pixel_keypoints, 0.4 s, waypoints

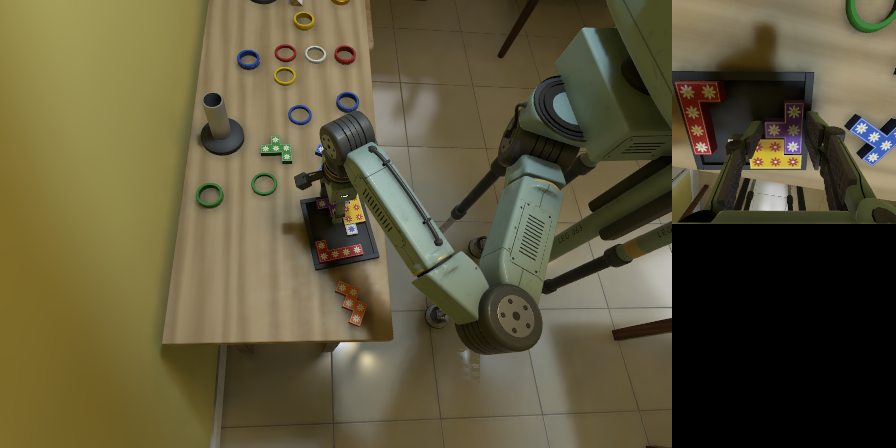R -5 -43 866, -9 39 92, -23 -90 36, 54. Base. Camera 809, 9 -39 -91

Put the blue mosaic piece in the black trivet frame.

R502389473499470468495404485 B500500500
